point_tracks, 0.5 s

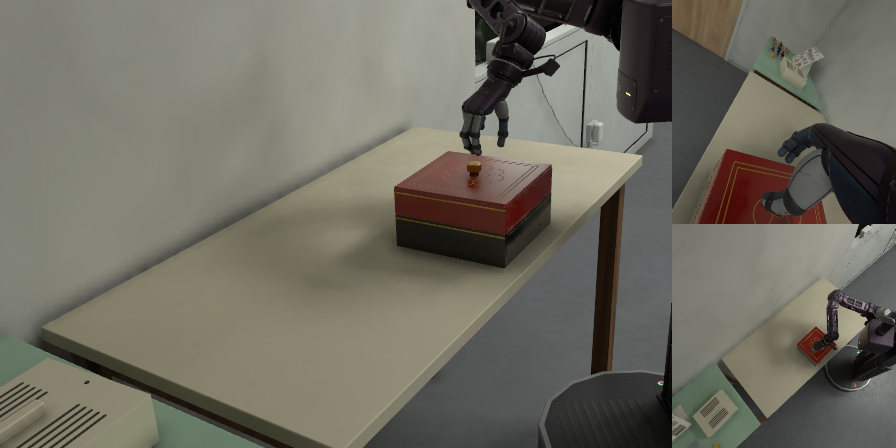R 272 -141 1434, 10 93 36, -85 27 -45, 44, tips 13 11 104, 20 68 105, 5 68 105, -8 34 56, -18 33 50. Base. Camera 673, -8 -91 -40
0: (485.1, 77.3, 1.390)
1: (501.0, 140.0, 1.448)
2: (473.2, 148.0, 1.419)
3: (0.013, 0.011, 0.104)
4: (0.020, 0.068, 0.105)
5: (0.005, 0.068, 0.105)
6: (-0.008, 0.034, 0.056)
7: (-0.018, 0.033, 0.050)
base: (0.000, 0.000, 0.000)

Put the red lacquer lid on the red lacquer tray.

0: (493.1, 75.8, 1.351)
1: (509.0, 140.4, 1.409)
2: (480.6, 148.6, 1.380)
3: (0.012, 0.011, 0.104)
5: (0.005, 0.069, 0.105)
6: (-0.008, 0.034, 0.055)
